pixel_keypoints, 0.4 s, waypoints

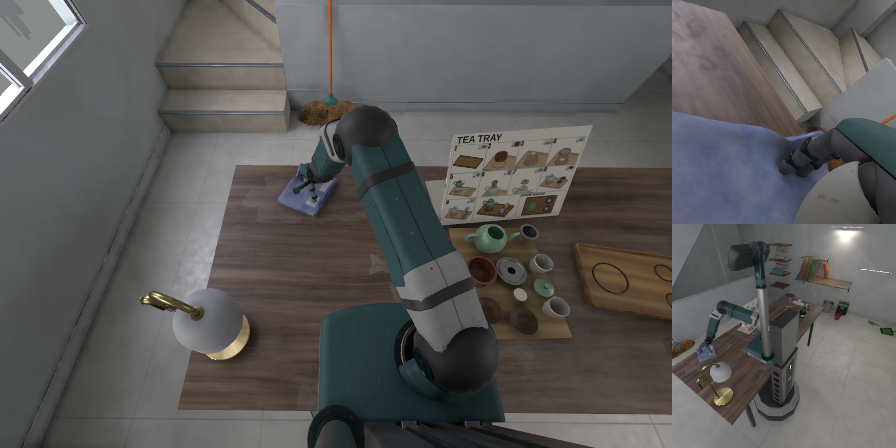R -95 -130 1026, 0 51 86, -40 -79 47, 94, tips 17 -8 122, 21 96 126, 4 107 125. Base. Head 0 60. Camera 848, 0 -50 -87

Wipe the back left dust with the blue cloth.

R504412502507463501500431501t500500500i499497501m499498501 B500500500
